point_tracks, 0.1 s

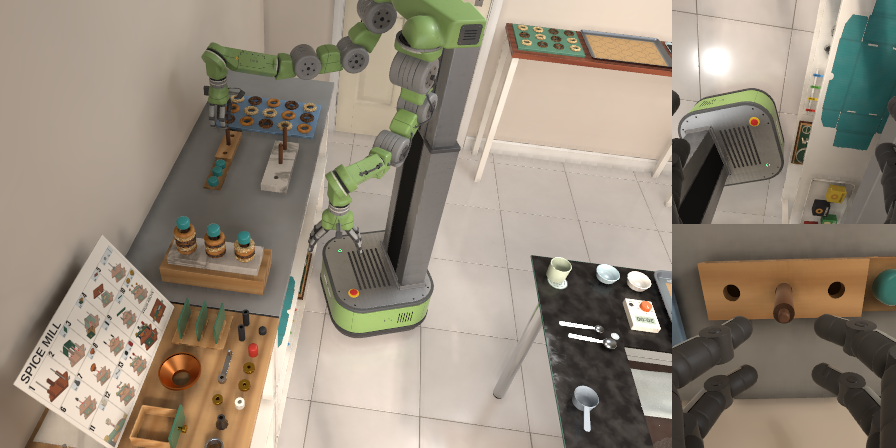R -412 -371 2049, -7 72 69, -12 69 -72, 38, tips 18 -27 147, 18 27 147, -18 27 147, -18 -27 146. L -2 64 1718, -7 71 70, -100 -5 -5, 126, tips 18 74 147, 18 -74 147, -18 -74 147, -18 74 147. Base. Camera 1311, 7 -72 -70
0: (218.2, 90.9, 1.966)
1: (222.8, 115.7, 2.070)
2: (218.6, 124.7, 2.028)
3: (0.018, -0.027, 0.147)
4: (0.018, 0.027, 0.147)
5: (-0.018, 0.027, 0.147)
6: (-0.018, -0.027, 0.146)
10: (337.0, 215.5, 1.634)
11: (310.1, 243.1, 1.715)
12: (358.3, 245.3, 1.721)
13: (0.018, 0.074, 0.147)
14: (0.018, -0.074, 0.147)
15: (-0.018, -0.074, 0.147)
16: (-0.018, 0.074, 0.147)
base: (0.000, 0.000, 0.000)

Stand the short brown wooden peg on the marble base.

0: (218.5, 95.0, 1.977)
1: (222.7, 120.2, 2.078)
2: (219.2, 127.7, 2.043)
3: (0.018, -0.022, 0.147)
4: (0.018, 0.022, 0.147)
5: (-0.018, 0.022, 0.147)
6: (-0.018, -0.022, 0.146)
10: (337.1, 215.4, 1.634)
11: (310.2, 243.0, 1.715)
12: (358.4, 245.3, 1.721)
